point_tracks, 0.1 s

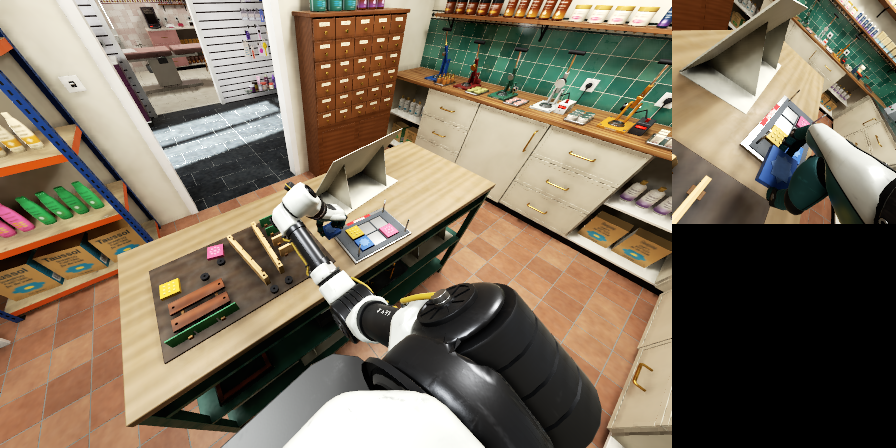R -19 17 783, -1 70 72, 79 -44 43, 51, tips 15 14 124, 24 80 125, 7 80 125, -10 43 56, -22 42 50. Base. Head -40 46. Camera 693, 0 -69 -72
0: (329.1, 201.7, 0.696)
1: (321.3, 232.7, 0.767)
2: (337.6, 223.5, 0.798)
3: (0.015, 0.014, 0.124)
4: (0.024, 0.080, 0.125)
5: (0.007, 0.080, 0.125)
6: (-0.010, 0.043, 0.056)
7: (-0.022, 0.042, 0.050)
base: (0.000, 0.000, 0.000)
head: (-0.698, 0.799)

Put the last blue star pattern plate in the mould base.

0: (347.6, 193.4, 0.724)
1: (339.9, 223.0, 0.799)
2: (352.1, 216.6, 0.822)
3: (0.016, 0.029, 0.122)
4: (0.023, 0.072, 0.124)
5: (0.006, 0.073, 0.124)
7: (-0.021, 0.042, 0.051)
